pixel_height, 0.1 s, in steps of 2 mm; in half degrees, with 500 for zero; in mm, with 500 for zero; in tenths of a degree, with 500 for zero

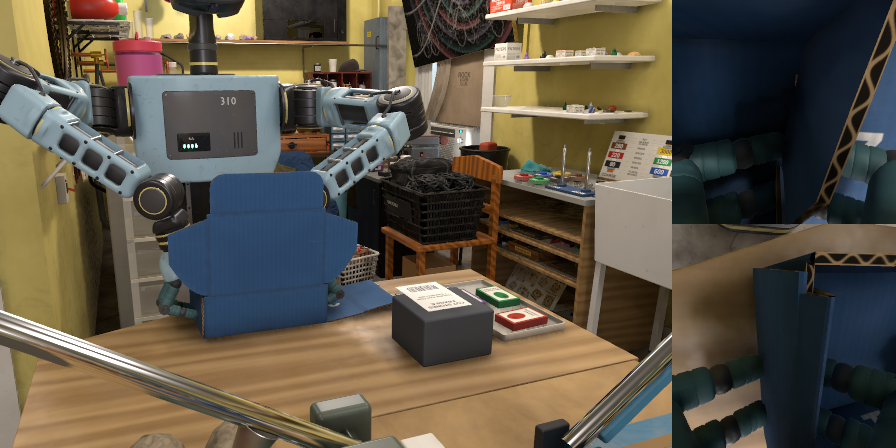R -227 390 923, 27 96 3, 89 -27 37, 19, tips 19 -19 108, 19 16 108, -19 16 108, -19 -18 108. L -52 418 990, 2 100 0, 92 -1 38, 0, tips 19 7 106, 19 -5 106, -19 -5 105, -19 7 106. Base. Camera 1290, 0 24 97, 100 1 0

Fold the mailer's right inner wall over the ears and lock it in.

R204319446497500507486t500509494i500488492m500488492r500515491 L308319431500500500500t500488490i500518483m500518483r500481482 B500500500
